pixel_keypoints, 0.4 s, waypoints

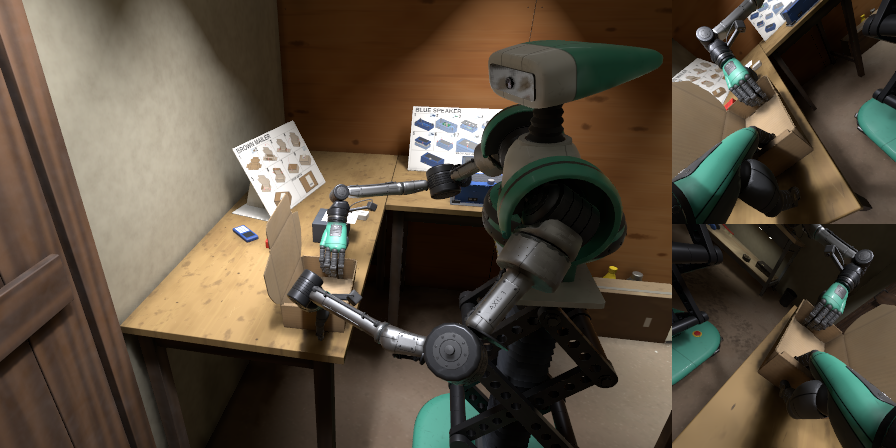R 12 132 1361, 1 89 45, -14 45 -88, 3, tips 20 61 113, 21 79 126, 3 79 126, -13 79 121, -28 80 109. L -32 256 1123, 0 88 48, -16 48 -86, 42, tips 15 -18 124, 21 -75 126, 4 -75 125, -13 -75 122, -27 -78 109. Base. Camera 1572, -1 -89 -46

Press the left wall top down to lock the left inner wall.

R502515499503564497502568503t504524474i500487499m500488498r500493500l500498500 L485596505485664510487647495t500499500i500509499m500508498r501503499l500501500 B500500500
